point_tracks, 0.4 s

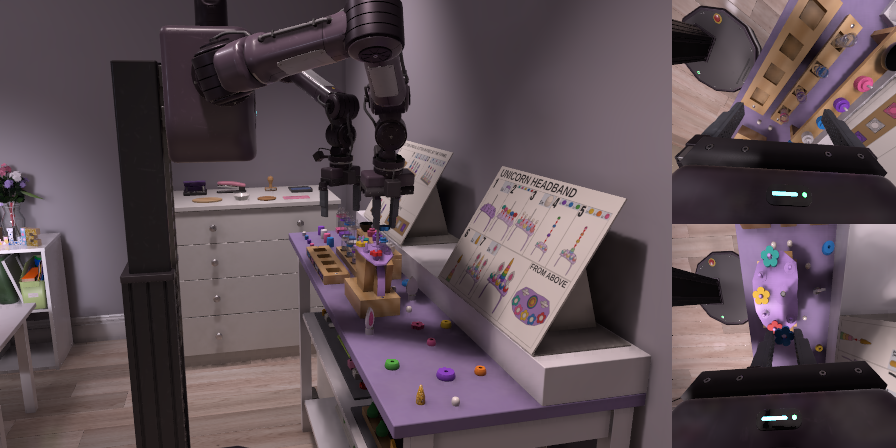R 109 -3 1305, -3 92 39, 97 -7 24, 27. L 14 -41 1623, 0 97 23, 74 -15 65, 110. Base. Camera 514, -1 -97 -23
0: (386.9, 171.1, 1.258)
1: (373.4, 222.5, 1.299)
2: (393.1, 221.1, 1.311)
10: (339.9, 166.0, 1.596)
11: (356.5, 205.4, 1.666)
12: (322.4, 211.7, 1.581)
base: (0.000, 0.000, 0.000)

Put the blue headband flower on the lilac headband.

0: (374.4, 172.8, 1.267)
1: (365.4, 223.9, 1.307)
2: (372.8, 222.8, 1.317)
